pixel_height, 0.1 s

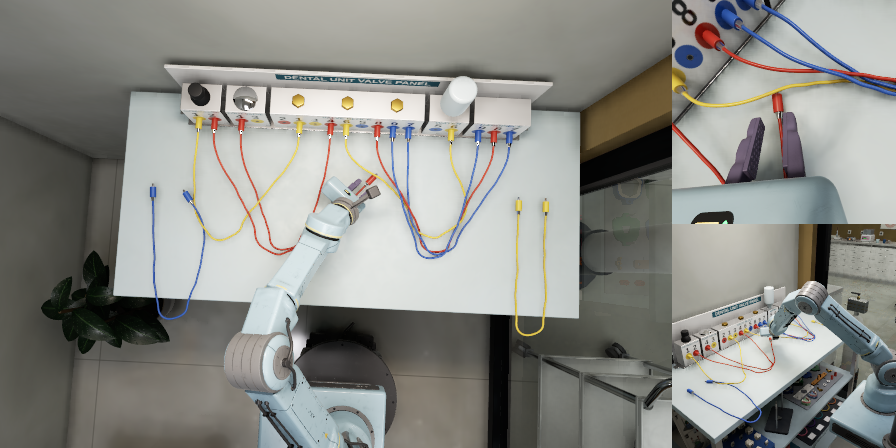R 69 1209 185, 52 64 56, 73 2 -68, 23. Base. Camera 1264, 0 100 9, 100 0 0

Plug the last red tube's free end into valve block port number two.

R366187059499501500483 B500500500
